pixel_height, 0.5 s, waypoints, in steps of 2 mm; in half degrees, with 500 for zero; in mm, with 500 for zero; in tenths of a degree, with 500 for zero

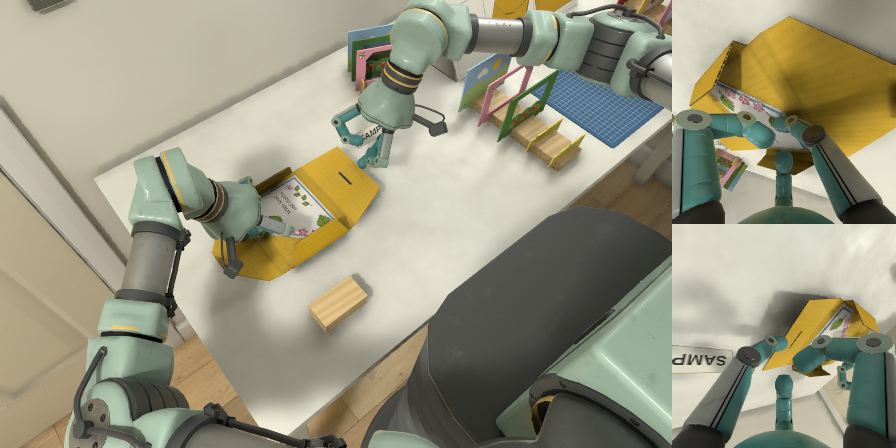R 40 654 551, -35 90 -26, -72 -43 -55, 12, tips 0 -4 148, 17 9 108, -17 10 108. L -120 683 434, 37 88 30, -70 48 -54, 13, tips 0 -5 144, 17 -9 108, -17 -10 108. Base. Camera 1496, -1 84 54, 100 1 0

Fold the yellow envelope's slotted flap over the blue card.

R347156437499499501501t500510495i500500500m500500501 L266231400498500500517t500536513i500500500m500501500 B500500500
